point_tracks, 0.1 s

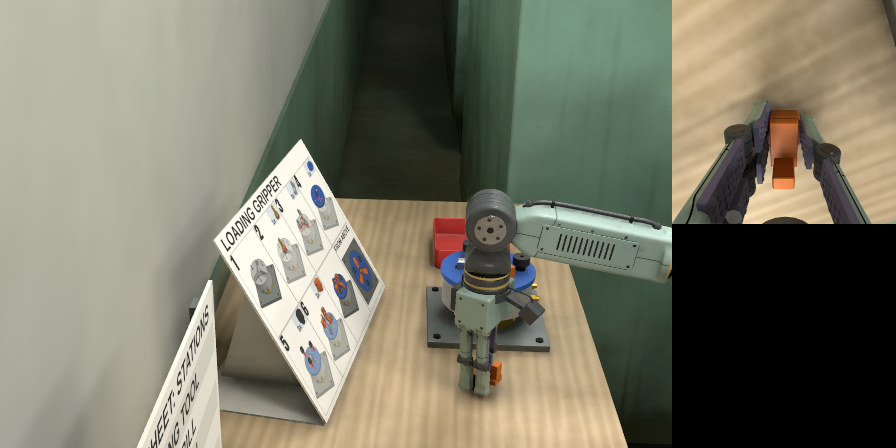R 210 219 1421, 0 92 40, 57 -33 75, 25. Base. Camera 1656, 0 -92 -40
0: (483.9, 300.7, 1.373)
1: (472.1, 380.4, 1.404)
2: (486.2, 366.5, 1.438)
base: (0.000, 0.000, 0.000)

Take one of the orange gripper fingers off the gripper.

0: (483.8, 302.6, 1.374)
1: (469.5, 384.6, 1.400)
2: (488.3, 366.0, 1.445)
